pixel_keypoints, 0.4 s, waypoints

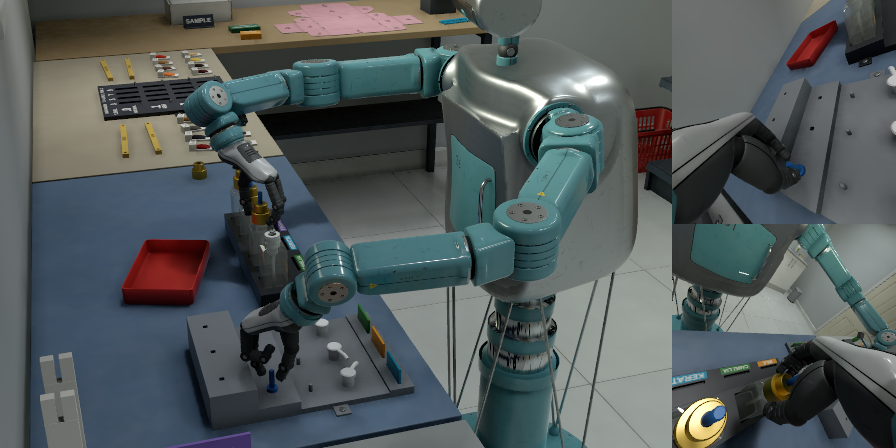R -140 -21 1679, 1 90 43, 79 26 -56, 43, tips 15 18 124, 24 76 126, 6 76 126. L -97 219 1346, 0 90 43, 92 17 -36, 7, tips 15 -31 124, 15 -63 125, 7 -43 74. Base. Camera 839, 0 -90 -43

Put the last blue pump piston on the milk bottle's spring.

R422391499414477497433486502t501507500i500491500m500491500 L431613500443720499425713500t500500500i500500500m500500500 B500500500
